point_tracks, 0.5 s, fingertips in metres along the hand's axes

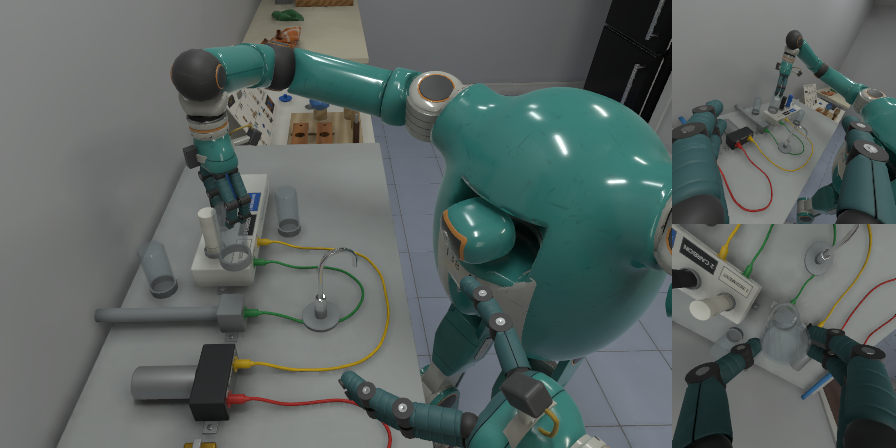R -191 -26 798, 1 79 62, 64 47 -61, 49, tips 0 -33 145, 12 34 146, -12 33 146. L 76 105 425, -58 -45 68, 77 -57 29, 126, tips 0 75 145, 12 -74 147, -12 -74 147. Base. Camera 1554, -2 -78 -63
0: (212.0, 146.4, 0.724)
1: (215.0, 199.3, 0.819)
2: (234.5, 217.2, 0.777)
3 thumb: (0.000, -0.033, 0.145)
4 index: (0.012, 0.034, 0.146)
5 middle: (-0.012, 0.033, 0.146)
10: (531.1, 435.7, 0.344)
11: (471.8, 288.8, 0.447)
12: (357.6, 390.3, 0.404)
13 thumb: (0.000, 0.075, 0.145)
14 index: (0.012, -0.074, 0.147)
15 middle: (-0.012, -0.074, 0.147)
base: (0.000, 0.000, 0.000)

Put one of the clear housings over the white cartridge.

0: (189.7, 107.3, 0.766)
1: (188.4, 169.2, 0.841)
2: (218.0, 169.0, 0.840)
3 thumb: (0.000, -0.020, 0.143)
4 index: (0.012, 0.023, 0.144)
5 middle: (-0.012, 0.023, 0.144)
10: (531.2, 435.8, 0.344)
11: (471.9, 288.8, 0.447)
12: (357.7, 390.3, 0.404)
